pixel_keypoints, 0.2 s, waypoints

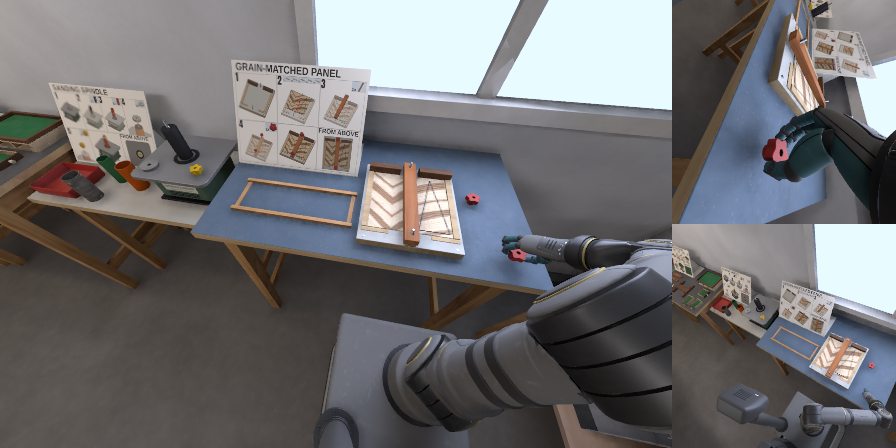R 436 72 536, 25 31 92, -77 -52 38, 30, tips 13 17 104, 20 60 105, 5 60 105. Base. Camera 1371, 0 -60 -80

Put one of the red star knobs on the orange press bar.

R717506429692535449674523440t501521495i499490498m500489497
